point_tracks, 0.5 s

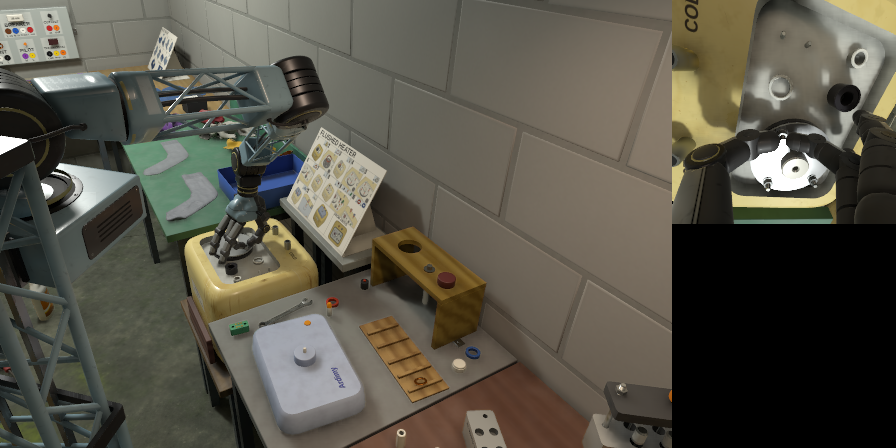R -279 68 1522, -11 90 43, -74 22 -63, 6, tips 0 -17 159, 30 98 175, 0 12 161, -30 94 176. Camera 878, 0 -85 -52
0: (246.0, 209.8, 1.470)
1: (248.4, 244.0, 1.530)
2: (241.0, 246.1, 1.513)
3: (0.000, -0.017, 0.159)
4: (0.030, 0.098, 0.175)
5: (0.000, 0.012, 0.161)
6: (-0.030, 0.094, 0.176)

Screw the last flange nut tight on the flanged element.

0: (245.4, 209.9, 1.471)
1: (248.9, 243.5, 1.535)
2: (240.4, 247.1, 1.509)
3: (0.000, -0.020, 0.158)
4: (0.030, 0.110, 0.168)
5: (0.000, 0.018, 0.162)
6: (-0.030, 0.108, 0.169)
